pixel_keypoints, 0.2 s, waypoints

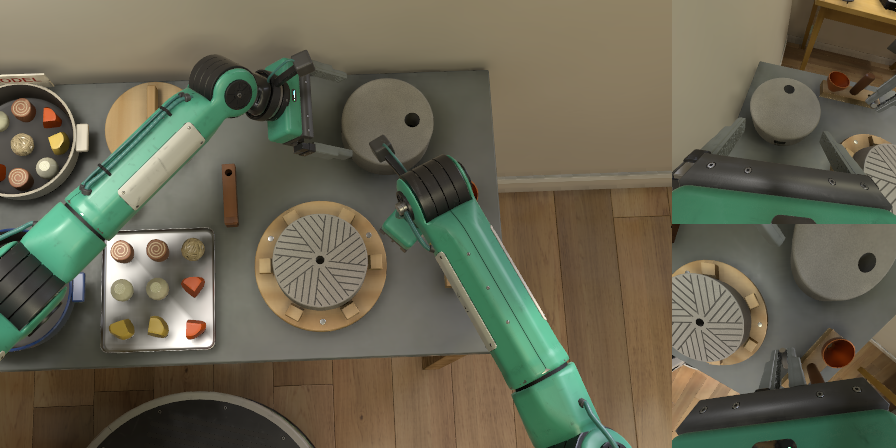R 107 -4 1288, -5 17 98, 66 -74 17, 11. L 5 -161 1321, 74 10 66, 7 97 -22, 110. Base. Camera 1348, 0 -22 -98

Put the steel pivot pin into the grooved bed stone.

R587493495557513495568491495 L439312500 B500500500
